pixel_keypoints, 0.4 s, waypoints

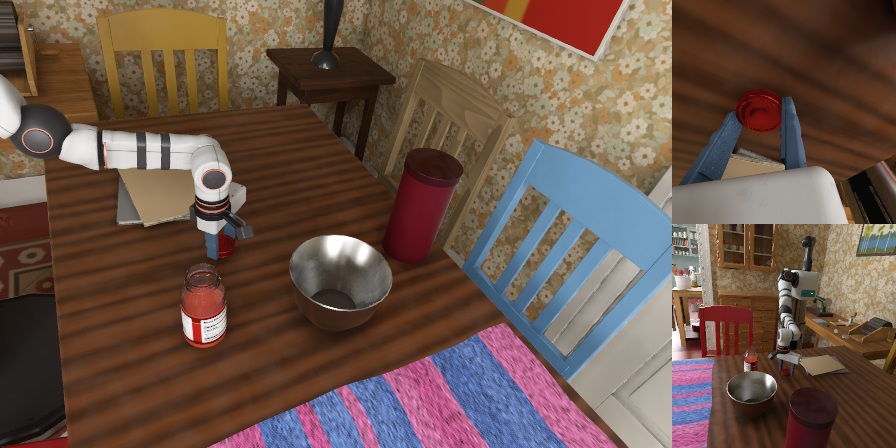R -258 58 931, -15 75 64, -32 58 -75, 59. Camera 719, 15 -76 -63

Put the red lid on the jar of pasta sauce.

R371436313381499331365536327
